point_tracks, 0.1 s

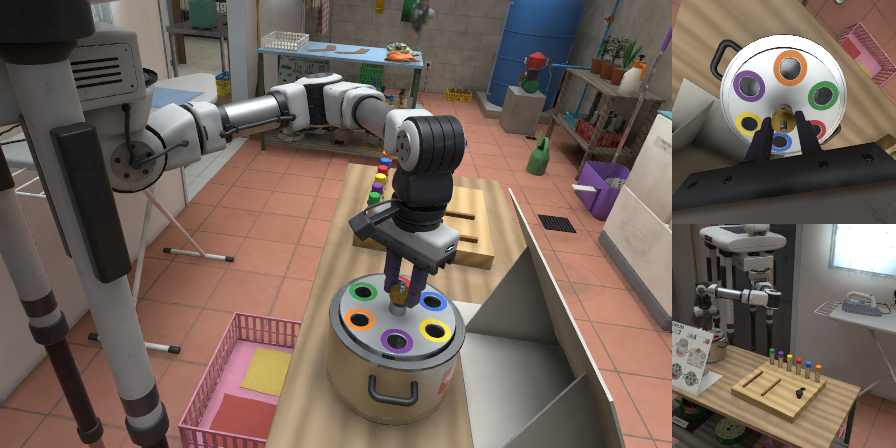R 96 96 612, -6 85 53, -68 -42 60, 31. Base. Camera 570, 7 -85 -52
0: (414.4, 219.0, 0.549)
1: (415.0, 299.0, 0.597)
2: (387.8, 280.8, 0.627)
base: (0.000, 0.000, 0.000)

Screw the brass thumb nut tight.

0: (414.1, 220.3, 0.548)
1: (405.6, 300.8, 0.594)
2: (394.8, 282.3, 0.627)
